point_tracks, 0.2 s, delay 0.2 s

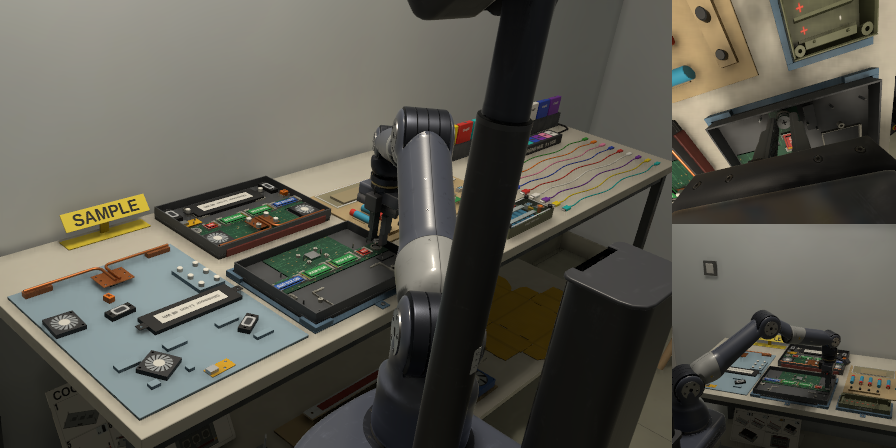R 93 29 1703, -11 89 44, 72 37 -59, 18. Base. Camera 809, 10 -89 -44
0: (384.2, 186.8, 1.650)
1: (370.5, 232.9, 1.714)
2: (383.4, 239.6, 1.692)
base: (0.000, 0.000, 0.000)

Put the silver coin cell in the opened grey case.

0: (383.6, 187.8, 1.650)
1: (371.3, 234.5, 1.711)
2: (381.6, 239.8, 1.694)
